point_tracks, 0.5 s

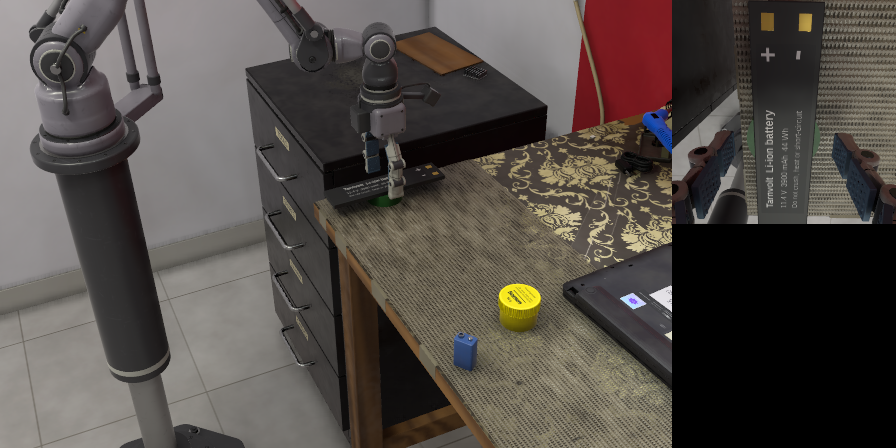R 79 -76 1448, 6 82 57, 38 51 -78, 79. Camera 796, -6 -82 -56
0: (380.6, 111.7, 1.380)
1: (370.8, 163.2, 1.486)
2: (395.9, 191.1, 1.409)

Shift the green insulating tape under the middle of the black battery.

0: (380.0, 120.3, 1.388)
1: (369.7, 170.1, 1.496)
2: (396.0, 200.0, 1.415)
